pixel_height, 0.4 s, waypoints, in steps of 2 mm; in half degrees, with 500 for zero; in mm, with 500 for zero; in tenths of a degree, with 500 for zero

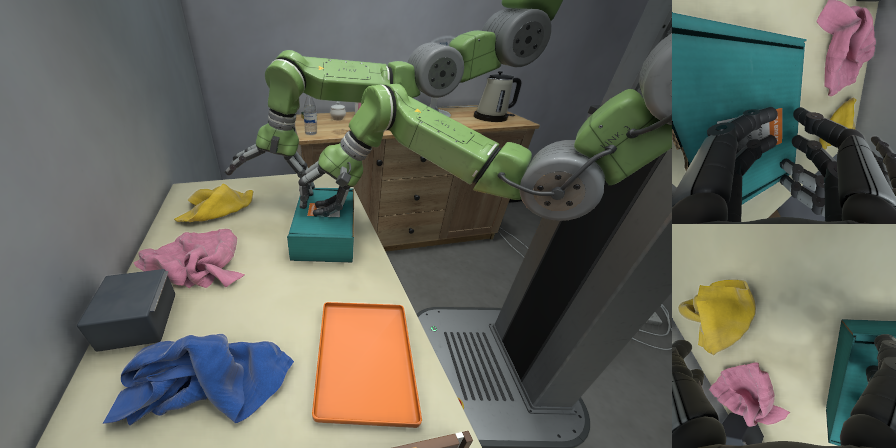R -162 358 696, -26 97 1, 96 26 -5, 126, tips 19 -99 128, 18 99 131, -18 99 131, -18 -99 130. L -53 360 601, -56 83 3, -83 -56 4, 17, tips 19 18 146, 18 -15 146, -18 -16 146, -18 18 147. Base. Camera 1179, 0 57 82, 100 0 0

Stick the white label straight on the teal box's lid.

R271185407500500502500t500500501i500502499m500501500r500499499 L327203409500500500505t500500500i500495500m500497501r500500500 B500500500
